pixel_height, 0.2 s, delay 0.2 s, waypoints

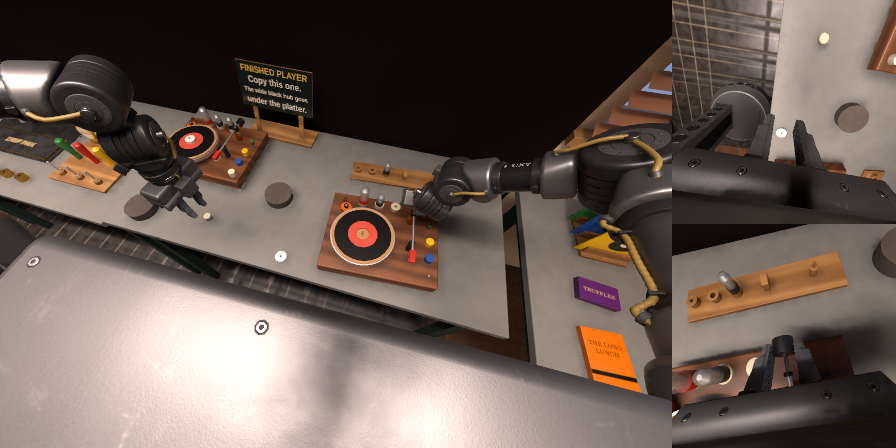R 256 647 455, 11 80 59, 98 0 -19, 27. L -342 499 327, 0 100 0, 35 0 94, 26. Base. Camera 752, 0 87 49, 100 0 0

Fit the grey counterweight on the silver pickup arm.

R414201105513500498473 L195206253500501500500 B500500500
